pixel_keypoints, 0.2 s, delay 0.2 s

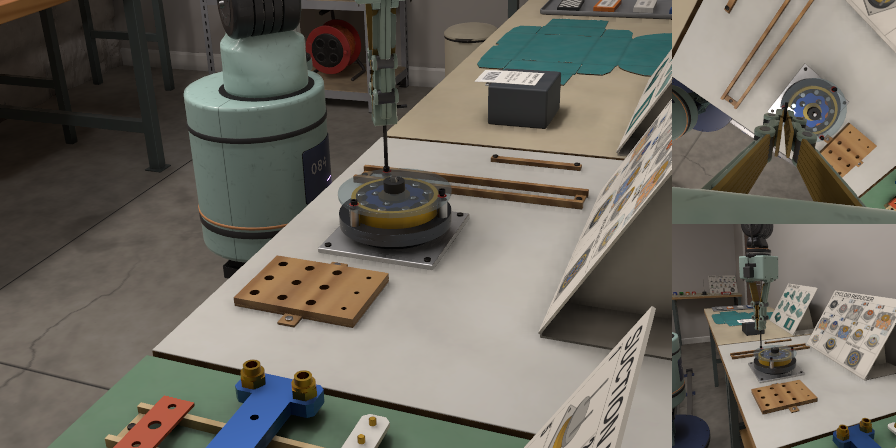R 69 -166 1310, 6 90 43, 11 43 -90, 4. Base. Camera 1413, -6 -90 -43

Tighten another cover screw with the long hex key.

R544207501547327499547333503 B500500500
